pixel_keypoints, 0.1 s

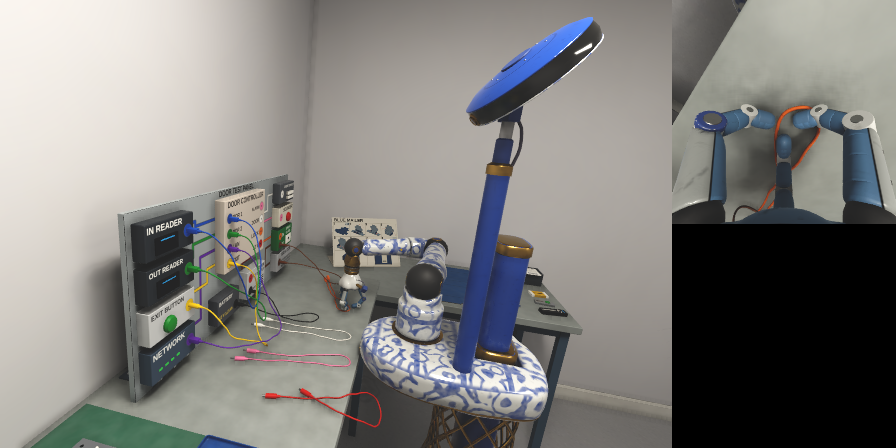R 49 334 1417, -8 97 22, -100 -7 -5, 23, tips 0 -19 133, 17 10 133, -17 9 132. Base. Camera 663, 8 -97 -24

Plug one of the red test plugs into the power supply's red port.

R514582501518624501504623500t500500500i500500500m499500500 B500500500
